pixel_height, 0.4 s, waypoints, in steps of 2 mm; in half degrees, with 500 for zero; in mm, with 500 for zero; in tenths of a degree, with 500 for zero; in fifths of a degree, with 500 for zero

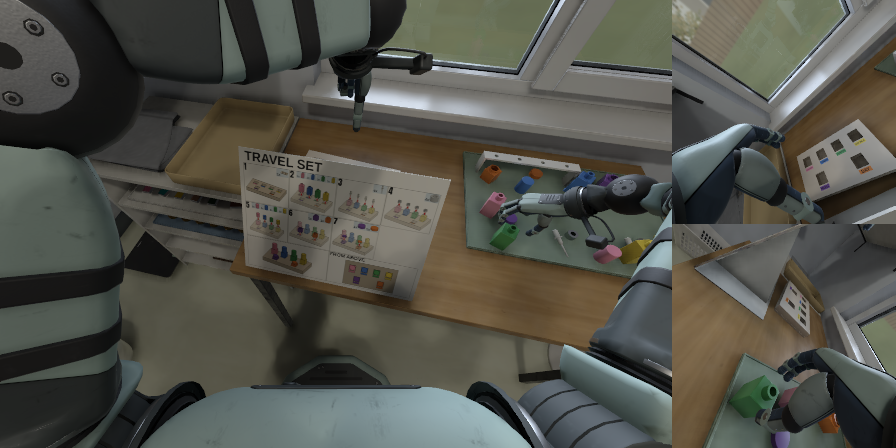R 431 546 343, 1 100 0, -80 0 60, 49, tips 13 8 105, 20 70 106, 5 70 105, -9 34 56. L 34 296 437, 0 100 0, 0 0 -100, 81, tips 13 11 103, 20 -89 104, 5 -89 105, -8 -33 55. Base. Head 0 57. Camera 1400, 0 84 54, 100 0 0

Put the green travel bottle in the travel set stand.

R508231412500501500489t500505500i500495500m500494500r500501500 L354107552500500500500t500500500i500500500m500500500r500500500
